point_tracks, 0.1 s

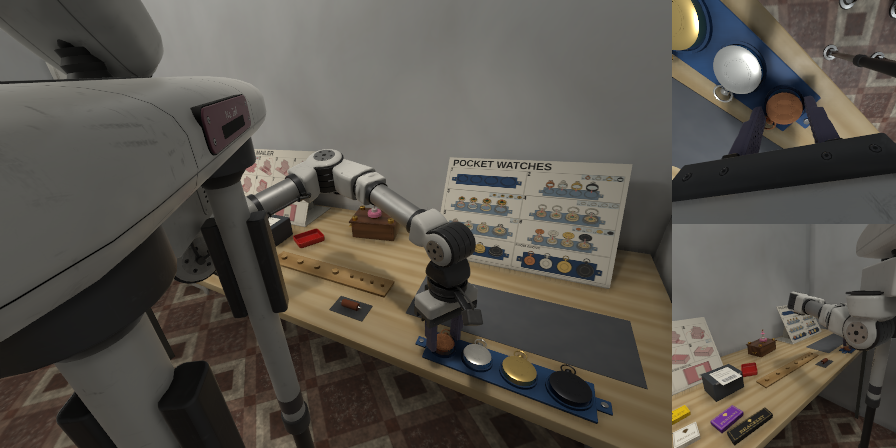R 219 233 628, 11 89 45, -91 27 -31, 50. Base. Camera 548, -11 -89 -45
0: (445.4, 290.7, 0.575)
1: (456.1, 330.7, 0.639)
2: (428.6, 343.9, 0.617)
base: (0.000, 0.000, 0.000)

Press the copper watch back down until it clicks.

0: (445.5, 289.8, 0.574)
1: (457.8, 329.2, 0.639)
2: (427.0, 343.9, 0.615)
